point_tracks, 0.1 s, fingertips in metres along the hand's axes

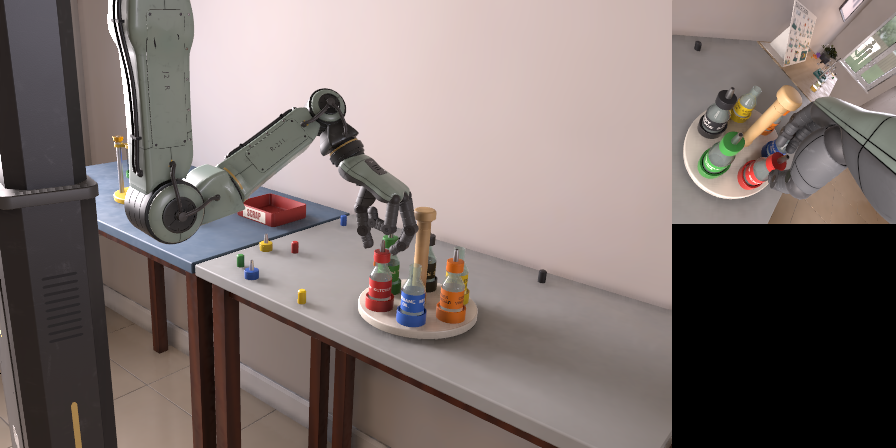R 86 33 1190, -3 97 25, 88 15 -44, 37, tips 19 28 148, 31 84 149, 8 85 149, -13 48 78. Base. Camera 561, 4 -95 -32
0: (385.1, 177.1, 1.159)
1: (367.8, 238.4, 1.202)
2: (395.8, 243.3, 1.177)
3 thumb: (0.019, 0.028, 0.148)
4 index: (0.031, 0.084, 0.149)
5 middle: (0.008, 0.085, 0.149)
6 ring: (-0.013, 0.048, 0.078)
base: (0.000, 0.000, 0.000)

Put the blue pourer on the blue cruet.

0: (383.5, 163.9, 1.153)
1: (366.1, 226.0, 1.196)
2: (394.4, 230.6, 1.171)
6 ring: (-0.013, 0.048, 0.079)
